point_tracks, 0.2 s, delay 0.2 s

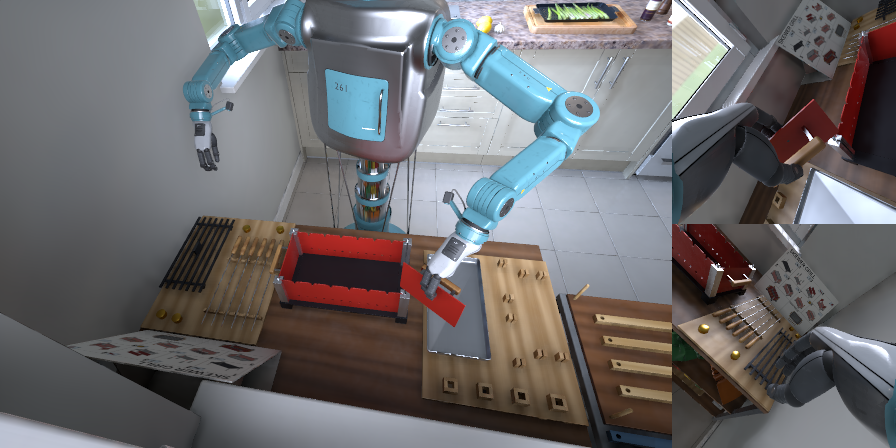R -405 -204 1110, 8 64 76, -8 77 -64, 26, tips 15 26 124, 22 68 126, 4 67 126. L 228 131 749, 7 65 75, 71 -57 42, 39, tips 15 -20 124, 21 -73 125, 4 -74 126. Base. Camera 921, -8 -64 -76
0: (200.0, 131.4, 1.019)
1: (216.0, 157.5, 1.125)
2: (211.7, 166.5, 1.096)
3: (0.015, 0.026, 0.124)
4: (0.022, 0.068, 0.126)
5: (0.004, 0.067, 0.126)
10: (445.3, 249.6, 0.659)
11: (443.3, 272.8, 0.762)
12: (428.1, 289.6, 0.737)
13: (0.015, -0.020, 0.124)
14: (0.021, -0.073, 0.125)
15: (0.004, -0.074, 0.126)
base: (0.000, 0.000, 0.000)

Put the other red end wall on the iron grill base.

0: (199.9, 131.4, 1.019)
1: (216.0, 157.5, 1.125)
2: (211.6, 166.5, 1.096)
4: (0.021, 0.067, 0.126)
10: (438.1, 236.1, 0.680)
11: (437.2, 264.0, 0.777)
12: (421.6, 272.1, 0.766)
13: (0.018, -0.053, 0.114)
14: (0.021, -0.051, 0.118)
15: (0.004, -0.062, 0.122)
